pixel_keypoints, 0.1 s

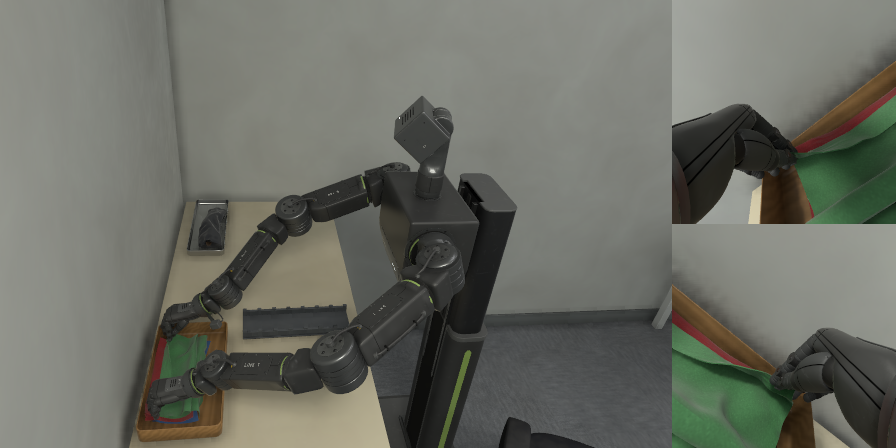R -445 303 1366, -39 81 43, -91 -27 -32, 0, tips 10 40 104, 18 39 105, 2 42 107, -11 39 103, -23 40 92. L -414 424 1184, -42 77 48, 90 28 33, 0, tips 13 -39 105, 18 -44 106, 5 -38 105, -11 -38 103, -23 -40 92. Base. Camera 1069, 7 -85 -52

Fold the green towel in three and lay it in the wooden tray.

R346614497339664498331662498t507528486i498485492m502489495r500500500l500500500 L334716496327767497318765497t503473486i498518493m499507496r500500500l500500500 B500500500
